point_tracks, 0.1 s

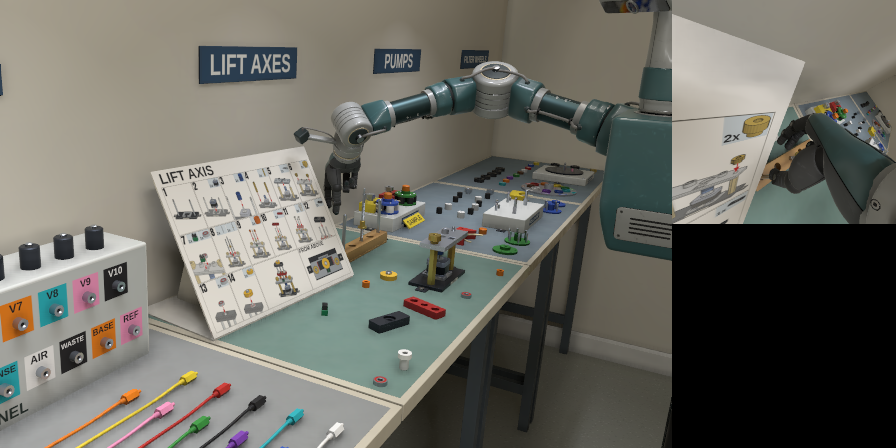R -4 -43 1524, -3 97 26, -14 -26 96, 38, tips 15 20 125, 24 73 125, 6 73 125, -10 40 66, -22 39 59. Base. Camera 504, 5 -96 -27
0: (335.0, 151.7, 1.493)
1: (335.1, 207.2, 1.497)
2: (331.5, 201.3, 1.552)
3: (0.015, 0.020, 0.125)
4: (0.024, 0.073, 0.125)
5: (0.006, 0.073, 0.125)
6: (-0.010, 0.040, 0.066)
7: (-0.022, 0.039, 0.059)
base: (0.000, 0.000, 0.000)

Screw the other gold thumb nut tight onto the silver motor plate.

0: (325.6, 152.1, 1.505)
1: (328.9, 207.0, 1.511)
2: (318.2, 201.3, 1.561)
7: (-0.021, 0.039, 0.059)
base: (0.000, 0.000, -0.001)
